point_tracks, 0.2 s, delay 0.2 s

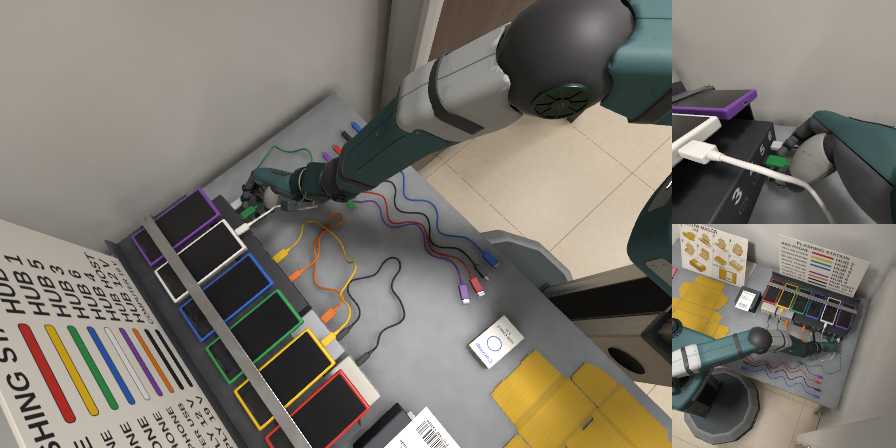R -177 -29 733, -55 63 54, -59 -76 28, 10, tips 15 29 124, 16 64 125, 7 45 70. Base. Camera 719, -5 -31 -95
0: (276.3, 167.4, 0.668)
1: (253.5, 214.3, 0.729)
2: (246.0, 203.5, 0.737)
3: (0.015, 0.029, 0.124)
4: (0.016, 0.064, 0.125)
5: (0.007, 0.045, 0.070)
base: (0.000, 0.000, 0.000)

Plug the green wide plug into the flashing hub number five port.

0: (280.2, 164.1, 0.668)
1: (256.7, 210.9, 0.729)
2: (249.4, 200.1, 0.738)
3: (0.015, 0.030, 0.124)
4: (0.014, 0.066, 0.125)
5: (0.007, 0.043, 0.074)
base: (0.000, 0.000, -0.001)
